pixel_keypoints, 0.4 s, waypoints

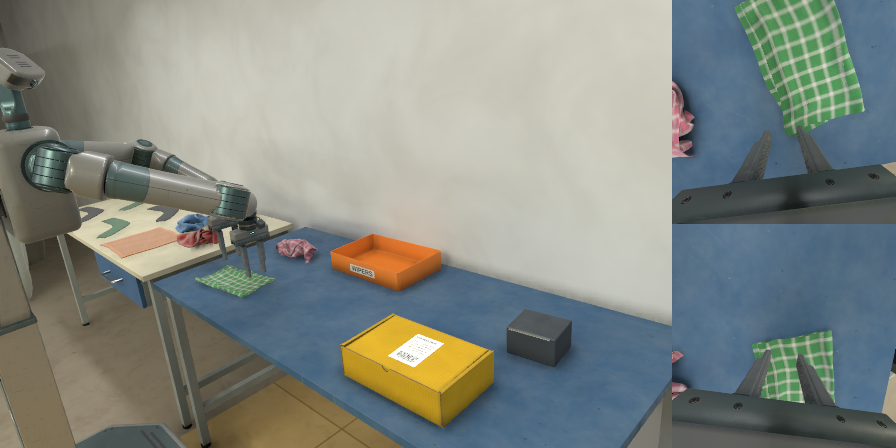R -286 168 1839, 11 94 33, -83 27 -50, 47. L -412 120 2031, 12 95 30, -80 27 -53, 47. Base. Camera 751, -11 -95 -31

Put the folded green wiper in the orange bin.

R402524489419567486397573496 L394501490390547495410541485 B500500500
